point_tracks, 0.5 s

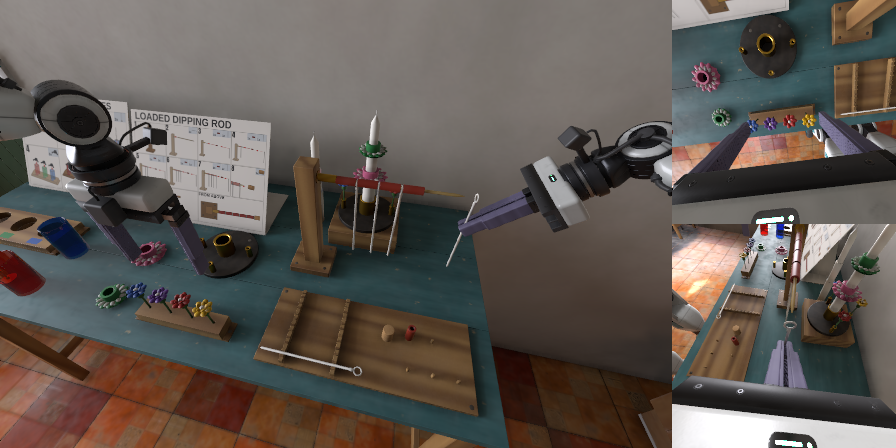R 253 6 535, -69 41 60, 22 -66 72, 3. L -303 62 494, 0 73 68, 98 15 -16, 128. Base. Camera 553, 0 -73 -68
0: (535.7, 196.9, 0.464)
1: (466.7, 229.9, 0.527)
2: (465.3, 222.0, 0.543)
10: (131.5, 205.9, 0.412)
11: (202.6, 265.1, 0.482)
12: (129.6, 251.0, 0.506)
base: (0.000, 0.000, 0.000)

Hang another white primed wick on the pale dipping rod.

0: (531.1, 195.9, 0.466)
1: (462.9, 228.2, 0.531)
2: (461.9, 221.3, 0.545)
10: (131.3, 205.9, 0.412)
11: (202.5, 265.1, 0.482)
12: (129.5, 251.0, 0.505)
